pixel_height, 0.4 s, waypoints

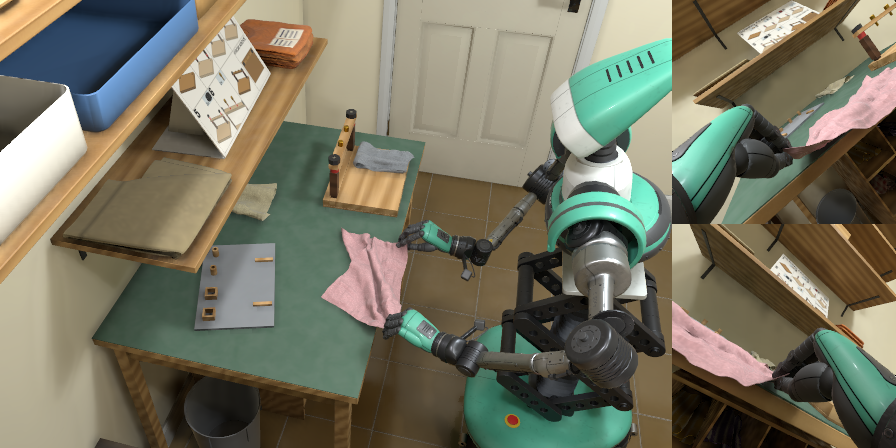R 193 1264 1298, -84 50 20, -49 -86 13, 0, tips 13 43 125, 21 51 126, 4 48 126, -13 47 122, -28 49 110. L 145 1233 979, -56 71 42, 57 70 -43, 0, tips 12 -44 124, 20 -51 126, 3 -49 125, -12 -47 122, -27 -49 109. Base. Camera 1286, 0 67 74, 100 0 0

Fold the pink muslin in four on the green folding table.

R402239035500499498500t503521491i499488495m500494497r500501500l500500500 L392322064499500499500t505481492i499514494m501505497r500500500l500500500 B500500500
